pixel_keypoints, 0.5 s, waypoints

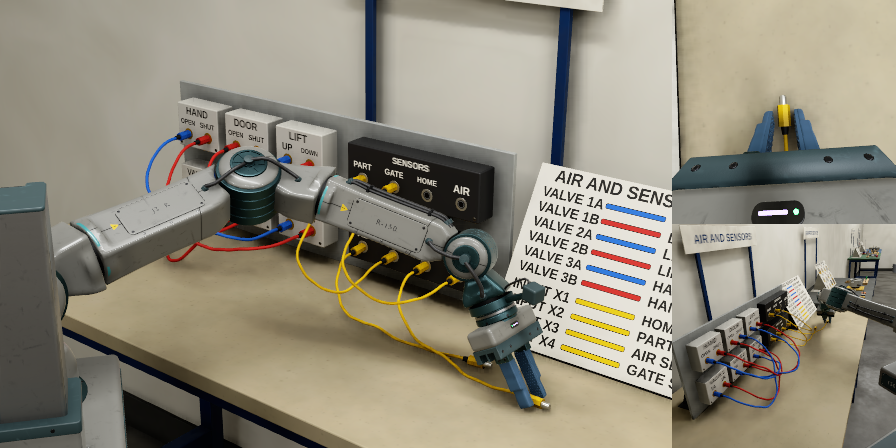R 285 250 1640, 39 92 0, -67 28 -69, 24. Base. Camera 847, -1 -93 -36

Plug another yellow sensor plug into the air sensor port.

R660642499696749494689758505 B500500500
